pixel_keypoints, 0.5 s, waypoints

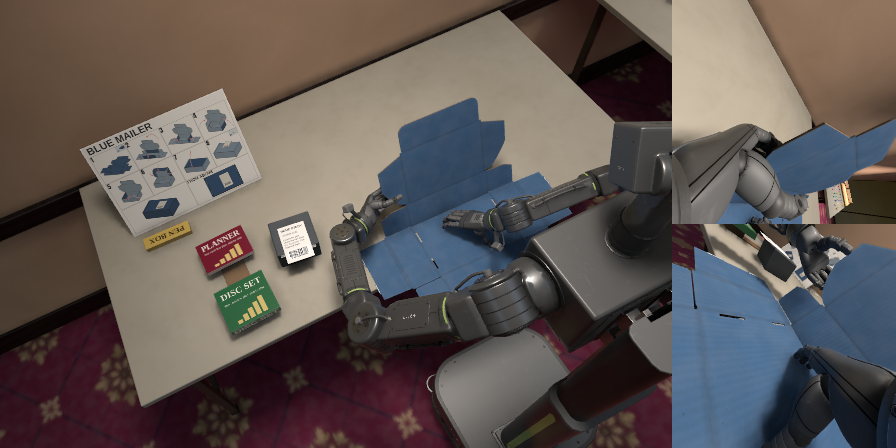R 371 38 1504, 7 50 86, -86 -40 31, 81, tips 13 -31 89, 18 110 90, 3 112 90, -11 111 88, -26 105 69. L 161 -84 1421, 90 -42 -7, 14 45 -88, 50, tips 13 -8 104, 17 -71 105, 3 -71 105, -11 -71 103, -23 -73 92. Base. Camera 2112, -9 -49 -87

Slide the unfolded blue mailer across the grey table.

R634486505646531503614509505t501501501i500499501m496487507r500500499l500500500 L493486519532455515529449525t500500500i501500500m500500500r501500499l500500500 B500500500
